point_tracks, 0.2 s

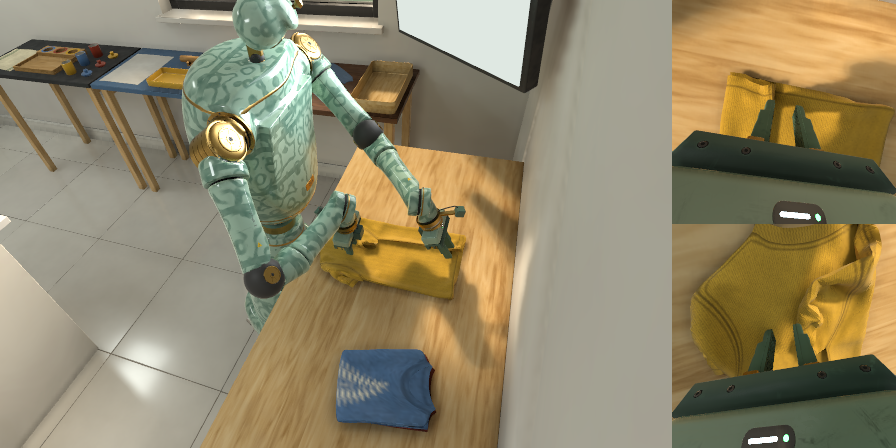R 47 67 1312, 16 53 83, 31 -83 47, 26. L 331 76 1276, 52 65 55, -33 75 -57, 27. Base. Camera 1015, -9 -70 -71
0: (344.8, 224.1, 1.212)
1: (348.2, 251.8, 1.301)
2: (352.7, 238.7, 1.322)
10: (431.3, 222.3, 1.210)
11: (446.1, 255.2, 1.263)
12: (449.1, 242.7, 1.290)
base: (0.000, 0.000, 0.000)

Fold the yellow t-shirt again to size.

0: (344.8, 222.3, 1.201)
1: (347.7, 251.3, 1.288)
2: (353.0, 237.5, 1.312)
10: (430.6, 218.6, 1.204)
11: (445.1, 252.5, 1.255)
12: (448.1, 240.2, 1.283)
